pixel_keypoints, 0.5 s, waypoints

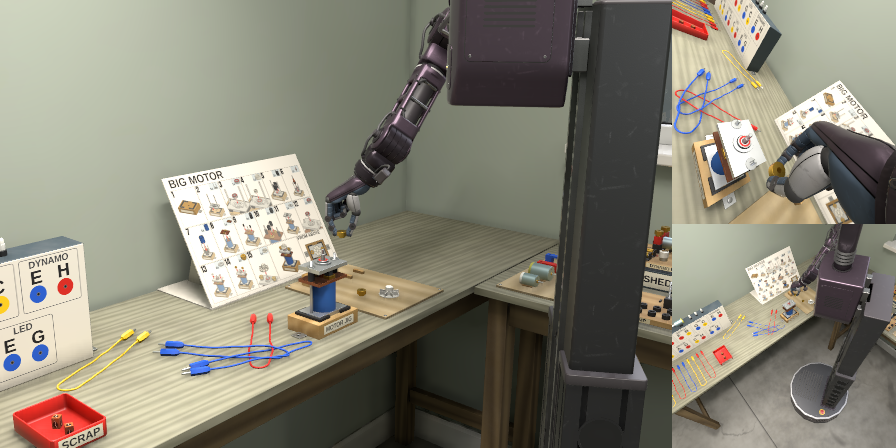R 11 13 1527, 0 96 27, -98 -5 18, 8, tips 14 24 104, 14 52 105, 6 38 53, -8 36 47, -18 35 43. Base. Camera 599, 0 -97 -26

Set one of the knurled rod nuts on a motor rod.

R494413481497500487491503474t501512497i501488496m500500500r500500499l500500500 B500500500
